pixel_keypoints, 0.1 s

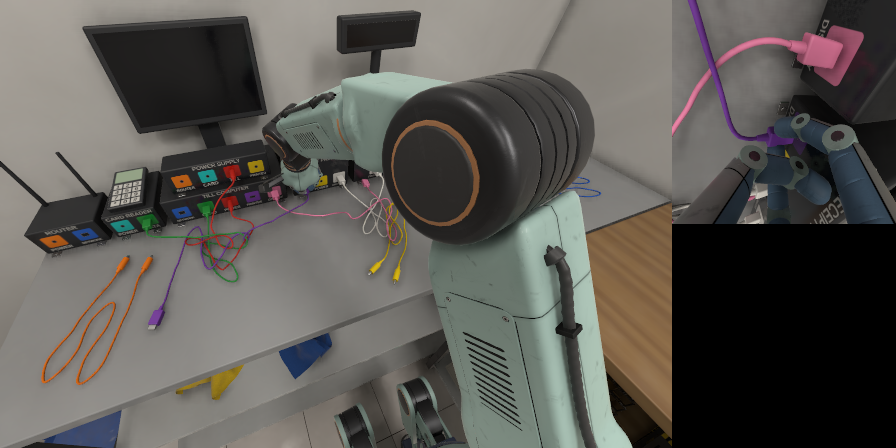R -87 -98 704, -3 25 97, -7 -97 25, 22, tips 0 29 102, 11 -7 142, -16 0 146. Base. Head -21 47. Camera 490, 0 -68 -73

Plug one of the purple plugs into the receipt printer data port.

R462414508467450510467437504t500500500i477507490m525497488 B500500500
